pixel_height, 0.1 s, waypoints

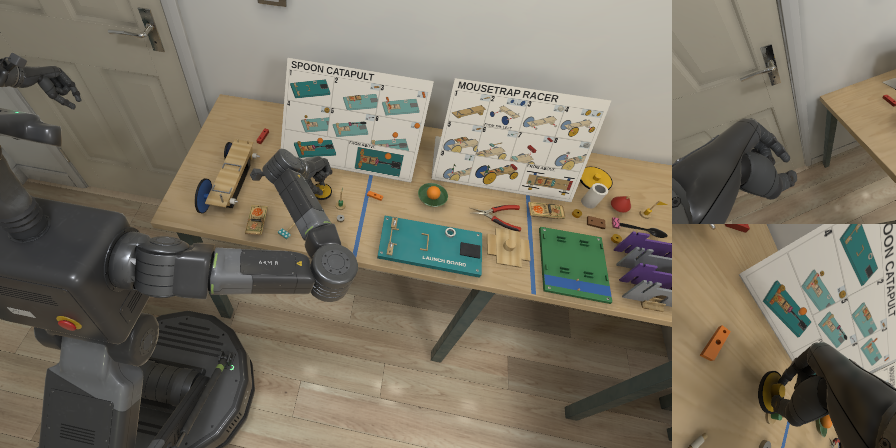R -23 968 776, 43 90 -9, 20 0 98, 6, tips 15 31 124, 16 60 125, 7 44 68, -10 40 61, -21 40 55. L -712 815 948, 40 91 -8, -20 0 -98, 5, tips 15 -32 125, 16 -61 126, 6 -43 74, -10 -40 66, -22 -39 59. Base. Camera 1023, 2 83 56, 100 -2 0

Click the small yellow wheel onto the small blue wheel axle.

R319178090499500501494t502517494i503484494m500500497r500501497l500500499 L072100208500500500501t500500500i500500500m500500500r500500501l501500501 B500500500
